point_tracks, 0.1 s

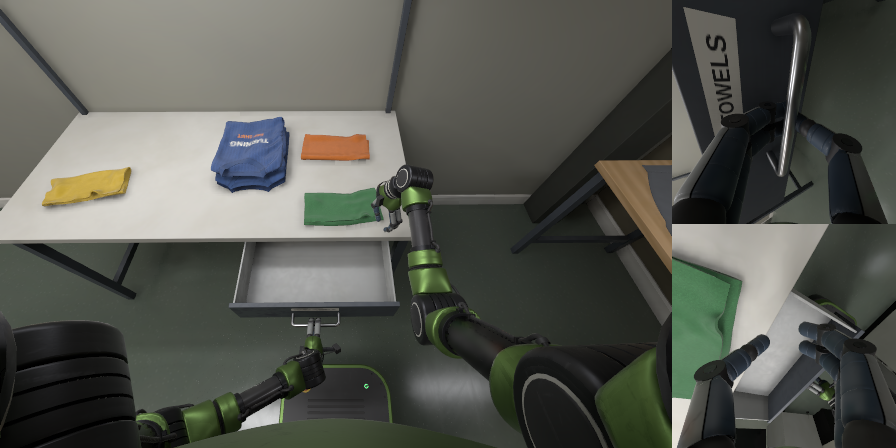R 160 -5 921, -1 68 74, 59 60 -55, 32, tips 0 -25 145, 12 24 146, -12 24 146. L -71 338 946, -1 -46 89, 1 89 46, 0, tips 0 11 143, 12 2 143, -12 2 143. Base. Head 0 57. Camera 1663, 0 -54 -84
0: (388.1, 194.4, 0.833)
1: (377.5, 216.9, 0.935)
2: (388.0, 226.1, 0.907)
3: (0.000, -0.025, 0.145)
4: (0.012, 0.024, 0.146)
5: (-0.012, 0.024, 0.146)
10: (312.2, 351.4, 0.840)
11: (314.6, 323.0, 0.951)
12: (314.4, 318.8, 0.942)
13: (0.000, 0.011, 0.143)
14: (0.012, 0.002, 0.143)
15: (-0.012, 0.002, 0.143)
base: (0.000, 0.000, 0.000)
head: (0.001, 1.000)

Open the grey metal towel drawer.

0: (388.2, 194.5, 0.833)
1: (377.6, 216.9, 0.935)
2: (388.1, 226.1, 0.907)
4: (0.012, 0.025, 0.146)
10: (312.1, 351.7, 0.839)
11: (314.5, 323.4, 0.950)
12: (314.2, 318.9, 0.941)
13: (0.000, 0.016, 0.143)
14: (0.012, -0.007, 0.143)
15: (-0.012, -0.006, 0.144)
